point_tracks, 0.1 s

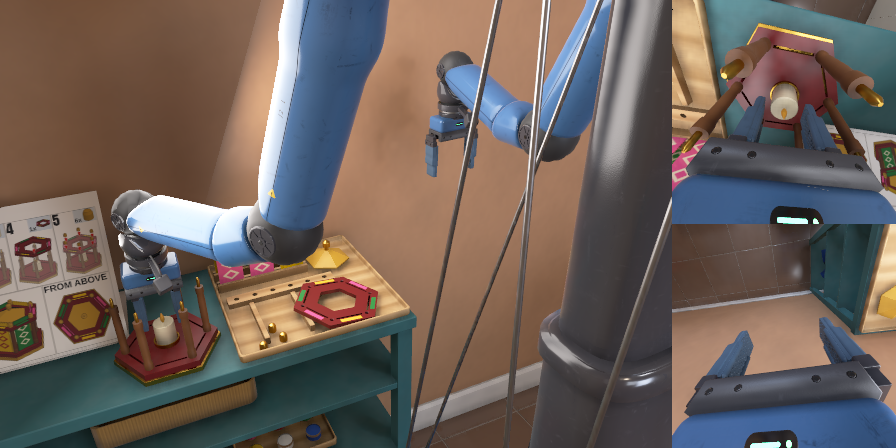R 269 -135 1248, 5 90 44, -91 23 -36, 94. L -321 173 981, 2 86 52, -93 21 -31, 52. Base. Camera 1450, -5 -89 -44
0: (451.9, 115.0, 1.195)
1: (469.4, 160.8, 1.268)
2: (429.1, 170.1, 1.227)
10: (148.1, 263.5, 0.919)
11: (140.9, 321.8, 0.969)
12: (180.8, 311.6, 0.992)
base: (0.000, 0.000, 0.000)

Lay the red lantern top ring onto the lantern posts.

0: (452.0, 115.0, 1.195)
1: (469.4, 160.8, 1.268)
2: (429.2, 170.0, 1.227)
10: (144.1, 244.2, 0.902)
11: (136.9, 304.6, 0.952)
12: (177.6, 294.6, 0.975)
